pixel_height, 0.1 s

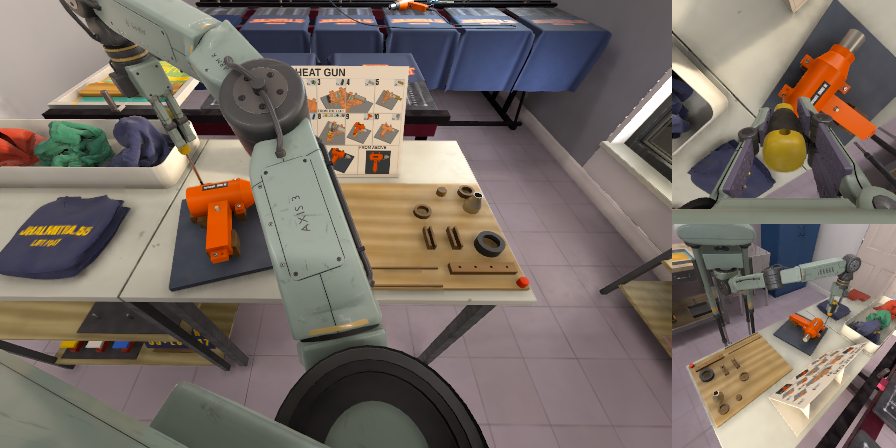R -347 313 525, 5 100 5, 76 -1 -64, 30. Base. Head 20 50. Camera 536, 0 77 64, 100 0 0

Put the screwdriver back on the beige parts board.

R175129229500497500492 B500500500
